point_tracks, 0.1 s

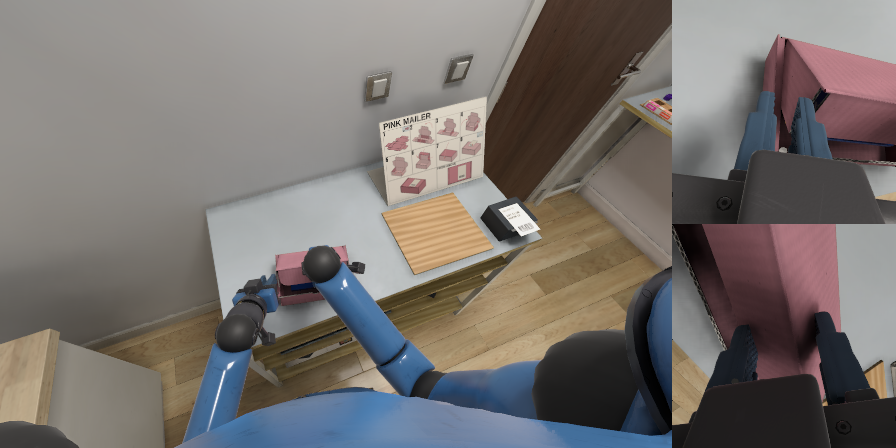R -42 120 823, -6 17 98, -13 -98 16, 46. L -179 152 795, 6 -28 96, 98 -17 -11, 16. Base. Head -8 56. Camera 887, 0 -57 -82
0: (320.2, 265.1, 0.705)
1: (321.3, 278.8, 0.817)
2: (318.3, 254.7, 0.828)
10: (253.0, 304.5, 0.680)
11: (274.0, 279.2, 0.793)
12: (261.0, 281.2, 0.797)
base: (0.000, 0.000, 0.000)
head: (-0.141, 0.970)

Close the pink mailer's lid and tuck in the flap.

0: (321.6, 271.9, 0.708)
1: (321.7, 281.5, 0.824)
2: (318.8, 257.8, 0.831)
10: (246.0, 285.4, 0.677)
11: (272.1, 271.3, 0.792)
12: (259.5, 274.0, 0.798)
